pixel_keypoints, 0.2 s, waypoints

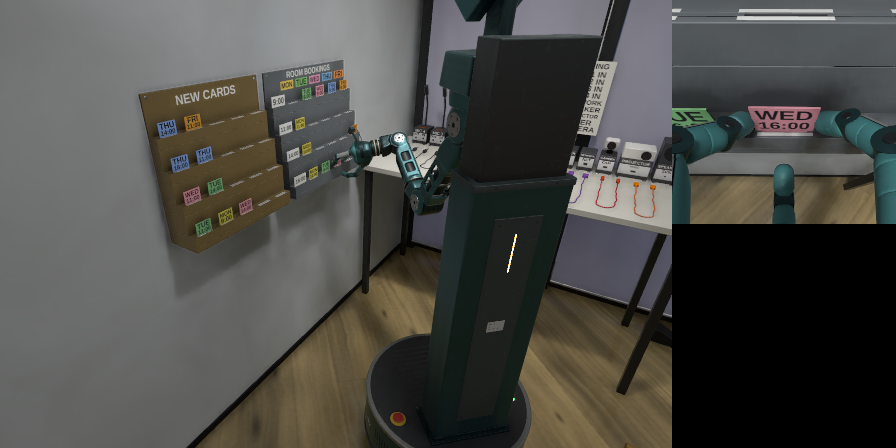R 18 -225 1560, -68 30 67, 72 10 69, 54, tips 0 -36 152, 32 18 152, -28 16 152. Base. Camera 1367, -1 -89 -46

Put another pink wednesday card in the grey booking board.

R527392498497408495512415500t500499500i501501500m500500500 B500500500
